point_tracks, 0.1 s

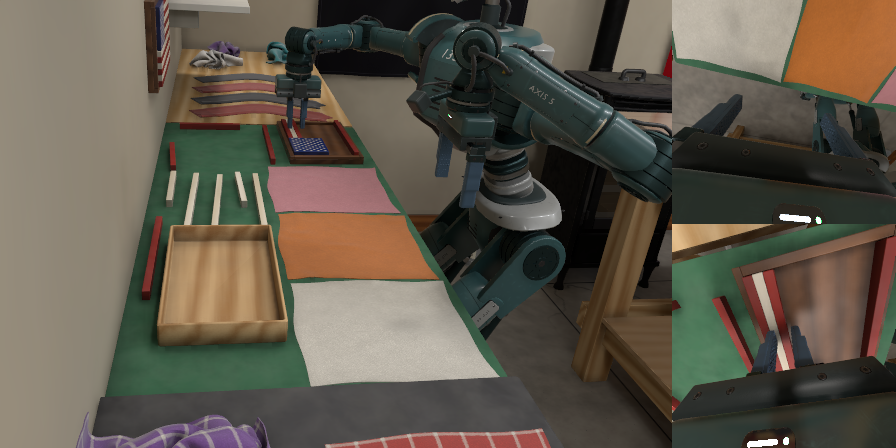R -103 -260 1679, -8 90 43, 98 -2 21, 21. L 183 -62 1007, -8 90 43, -16 -44 88, 110. Base. Camera 535, 8 -90 -43
0: (297.3, 76.0, 1.627)
1: (287.1, 122.2, 1.675)
2: (302.8, 122.4, 1.683)
10: (466.0, 107.2, 0.956)
11: (440.1, 167.6, 1.065)
12: (467.5, 200.0, 0.950)
base: (0.000, 0.000, 0.000)

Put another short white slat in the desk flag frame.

0: (297.4, 75.0, 1.626)
1: (287.2, 121.2, 1.674)
2: (302.8, 121.5, 1.682)
10: (466.0, 107.2, 0.956)
11: (440.2, 167.6, 1.065)
12: (467.6, 199.9, 0.950)
